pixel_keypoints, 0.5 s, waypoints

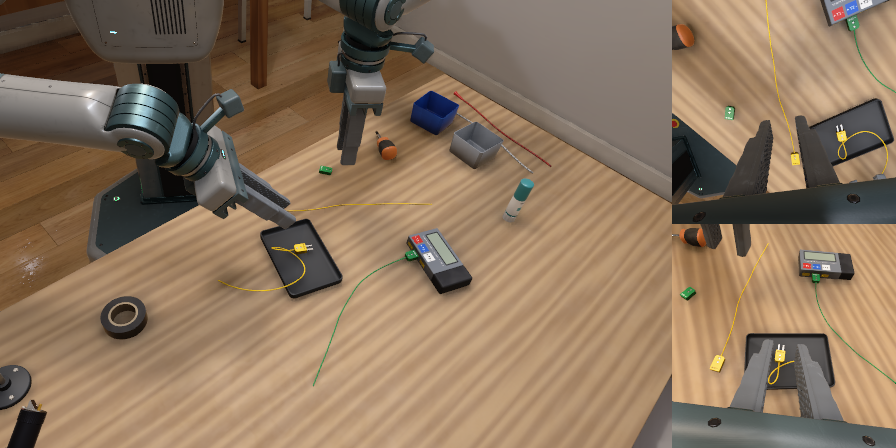R -83 -20 787, 56 39 73, 30 73 -61, 26. L 18 -124 852, -12 66 74, 16 75 -65, 28. Camera 686, 12 -67 -74

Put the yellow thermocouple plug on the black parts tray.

R378407464433447469439480468 L520298500512403500507375500
